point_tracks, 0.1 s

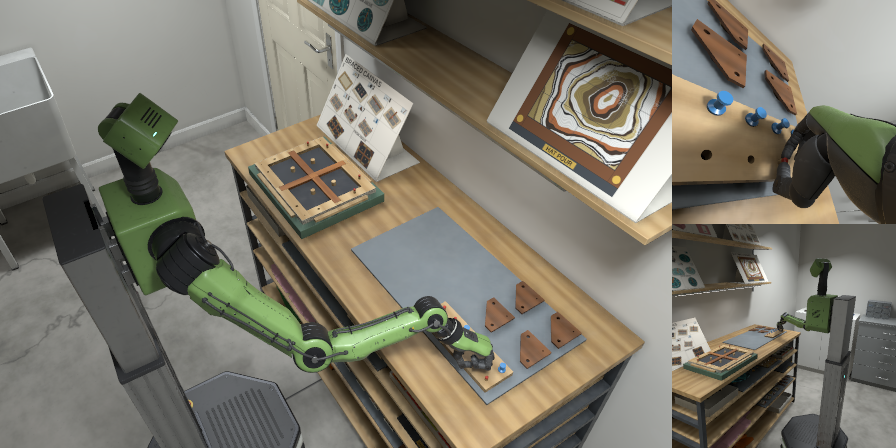R 348 361 1425, 13 87 48, 99 -10 -9, 0, tips 17 35 107, 19 55 109, 6 43 74, -10 40 66. Base. Camera 1294, -6 -72 -70
0: (473.7, 330.0, 1.367)
1: (470.2, 367.5, 1.426)
2: (478.3, 366.9, 1.424)
3: (0.017, 0.035, 0.107)
4: (0.019, 0.055, 0.109)
5: (0.006, 0.043, 0.074)
6: (-0.010, 0.040, 0.066)
base: (0.000, 0.000, 0.000)

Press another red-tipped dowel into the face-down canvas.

0: (473.7, 329.9, 1.368)
1: (470.2, 367.5, 1.426)
2: (478.3, 366.9, 1.424)
3: (0.017, 0.036, 0.105)
4: (0.019, 0.052, 0.107)
6: (-0.010, 0.040, 0.065)
